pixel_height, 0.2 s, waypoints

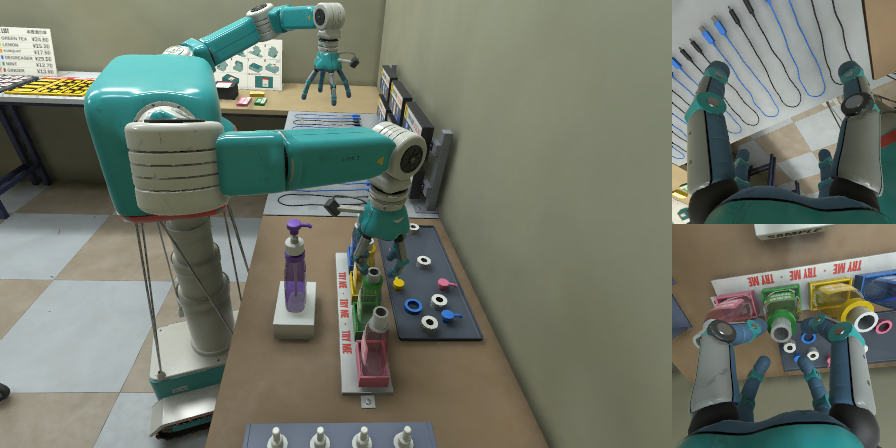R 94 418 485, 0 100 0, 78 0 63, 50, tips 0 -32 123, 32 0 123, 0 31 123, -32 0 123. L -15 309 1146, 0 100 0, 31 0 -95, 126, tips 0 73 123, 73 0 123, 0 -73 123, -73 0 123. Base. Camera 602, 3 57 82, 100 -5 0

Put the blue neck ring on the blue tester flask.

R394253190500523500499t500501500i500500500m500501500r500500500 L326094293 B500500500
